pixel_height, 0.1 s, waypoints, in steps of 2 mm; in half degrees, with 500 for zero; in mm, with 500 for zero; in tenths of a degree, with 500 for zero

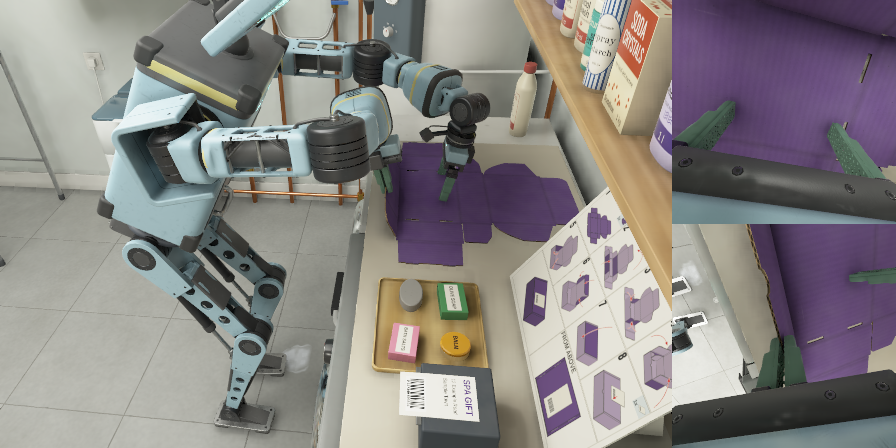R 100 704 1054, 27 96 -3, 96 -27 -12, 4. L 252 752 1139, -20 98 3, 13 -1 99, 110. Base. Camera 1631, -2 61 79, 100 3 0

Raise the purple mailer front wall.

R385188461500501504496 L442181440502500501501 B500500500
